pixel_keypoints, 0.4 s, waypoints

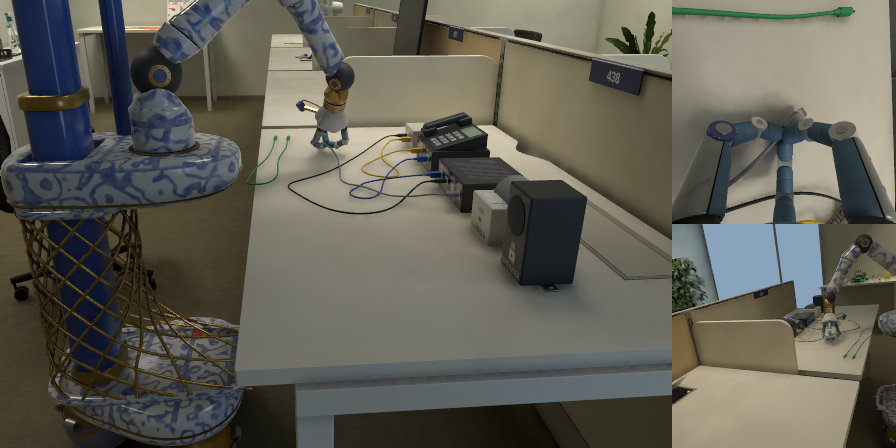R -29 -226 1696, -16 59 79, 71 -49 50, 1, tips 0 -9 132, 5 3 130, -8 6 133. Base. Camera 1195, 0 -93 -37

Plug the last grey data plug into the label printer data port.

R498319482489365486493362484t500508495i494497497m509494493 B500500500
